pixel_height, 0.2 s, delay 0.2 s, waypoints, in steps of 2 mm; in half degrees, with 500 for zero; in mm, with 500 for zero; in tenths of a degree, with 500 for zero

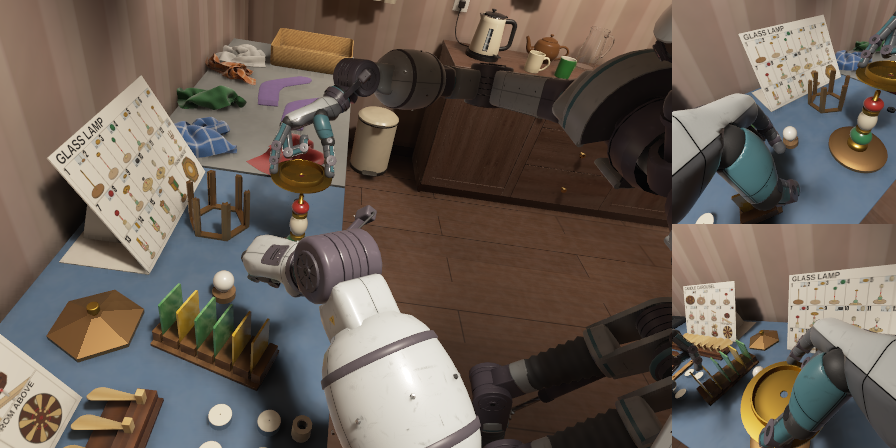R -4 508 835, 6 74 -67, -100 0 -8, 69, tips 22 -2 154, 21 118 155, 9 56 79. L -12 559 543, 16 90 40, 92 1 -39, 27, tips 22 -25 153, 22 -91 155, 9 -55 92. Base. Camera 1481, 8 61 79, 99 -14 0

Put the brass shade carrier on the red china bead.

R301181485500500500484t502533500i502467500m500499501 L284280461500500500501t500500500i500499500m500500500 B500499500
